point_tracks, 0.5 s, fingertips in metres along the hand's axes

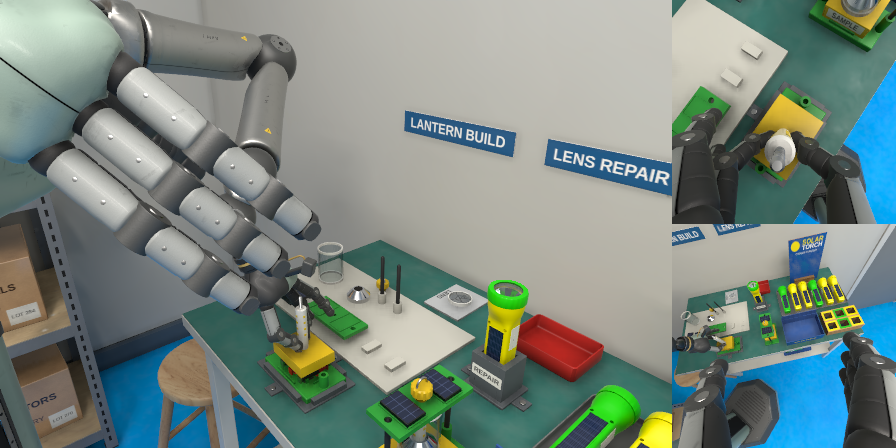R -72 -15 291, 60 51 61, 48 38 -79, 126, tips 0 -75 145, 23 74 147, 0 74 147, -23 74 147. L -61 191 827, 44 86 25, -38 43 -82, 12, tips 0 14 145, 23 -76 146, 0 -16 146, -23 -77 146. Base. Camera 587, -2 -91 -41
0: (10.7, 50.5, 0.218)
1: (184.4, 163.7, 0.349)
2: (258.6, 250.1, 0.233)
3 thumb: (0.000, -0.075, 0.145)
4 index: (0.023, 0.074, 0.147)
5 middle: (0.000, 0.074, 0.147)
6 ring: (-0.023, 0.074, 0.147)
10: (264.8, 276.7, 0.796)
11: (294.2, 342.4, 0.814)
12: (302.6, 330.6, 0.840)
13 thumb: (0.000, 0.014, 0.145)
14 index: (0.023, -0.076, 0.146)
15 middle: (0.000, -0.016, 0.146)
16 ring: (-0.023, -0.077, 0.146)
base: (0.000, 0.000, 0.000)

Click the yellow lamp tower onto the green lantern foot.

0: (10.3, 50.5, 0.218)
1: (184.2, 163.7, 0.349)
2: (258.3, 250.0, 0.233)
10: (264.4, 284.1, 0.801)
11: (295.8, 346.7, 0.823)
12: (301.0, 339.1, 0.839)
13 thumb: (0.000, 0.002, 0.140)
15 middle: (0.000, 0.003, 0.138)
16 ring: (-0.023, -0.078, 0.146)
